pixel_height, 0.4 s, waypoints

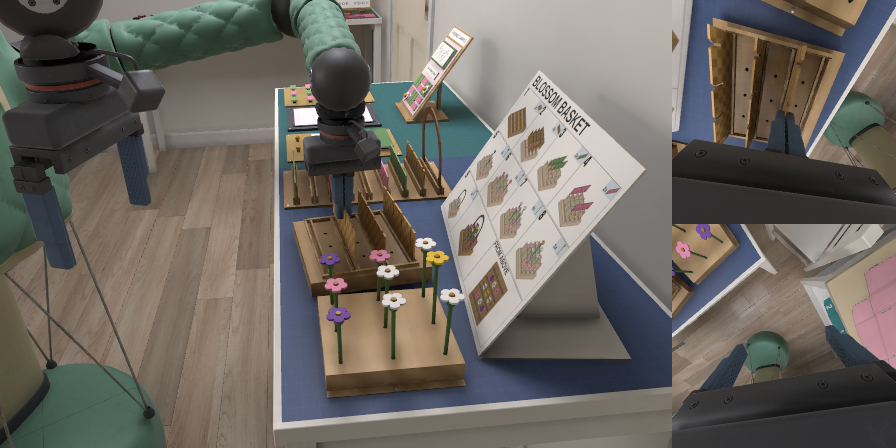R -224 250 469, 0 100 0, -26 0 -97, 110. L 0 422 809, 0 100 1, -98 0 -20, 1. Camera 516, -1 48 87, 100 3 0

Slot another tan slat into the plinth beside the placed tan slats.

R102220266 L342207095500500500499
